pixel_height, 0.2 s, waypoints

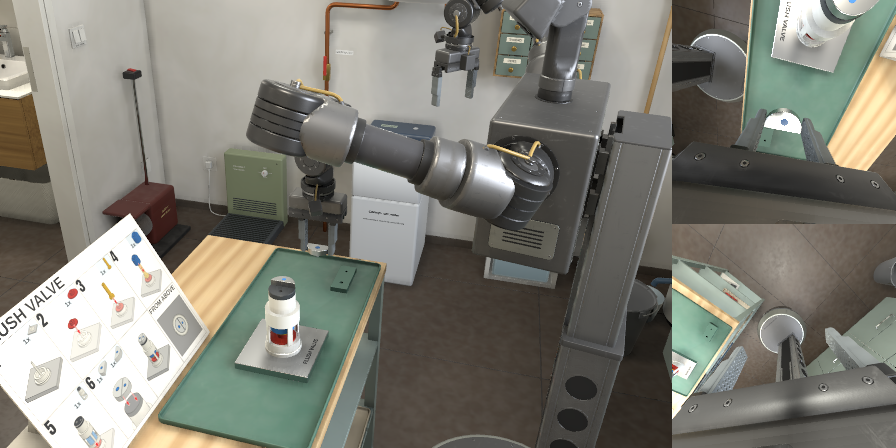R 303 456 1536, 0 100 0, 80 0 61, 110. L -25 661 1130, 0 100 0, -96 0 26, 48. Camera 838, 1 47 88, 100 -2 0

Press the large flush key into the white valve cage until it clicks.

R452096382500500500500 L284264207500500500490
